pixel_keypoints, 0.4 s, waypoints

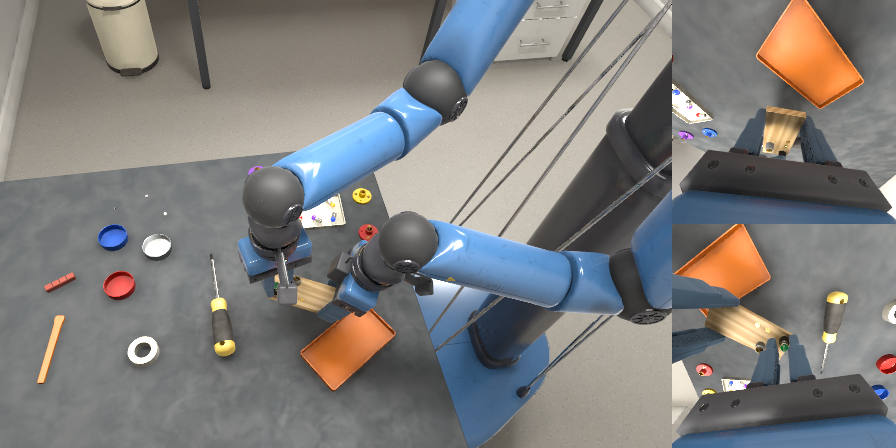R -95 95 783, -8 57 82, -90 30 -30, 17. L -4 122 798, -42 44 79, -28 77 -58, 49. Camera 809, 8 -57 -81

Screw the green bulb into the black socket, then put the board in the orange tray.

R438526500447574505433600495 L531570500491634504501588496
